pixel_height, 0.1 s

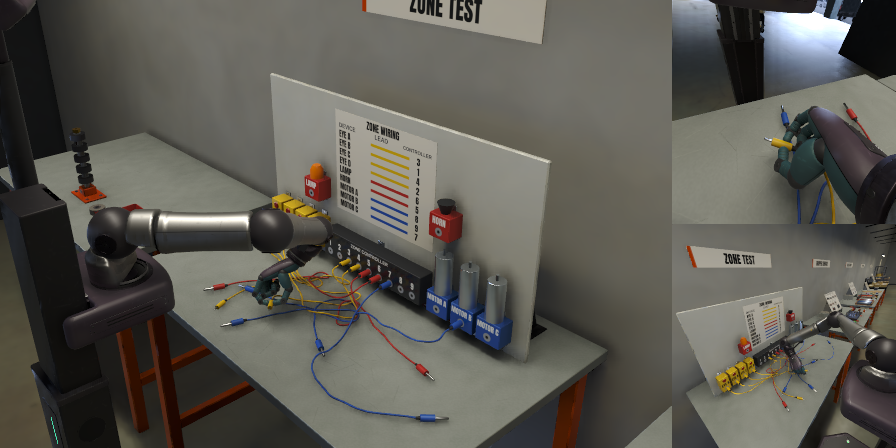R -191 1031 1581, -6 88 -46, -99 -2 10, 0, tips 18 37 106, 18 59 107, 6 45 62, -10 43 56, -22 42 50. Base. Camera 1077, -1 45 89, 100 2 0

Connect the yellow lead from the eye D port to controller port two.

R278293069499460503500t501513492i502488494m500500500r500500500l500500500
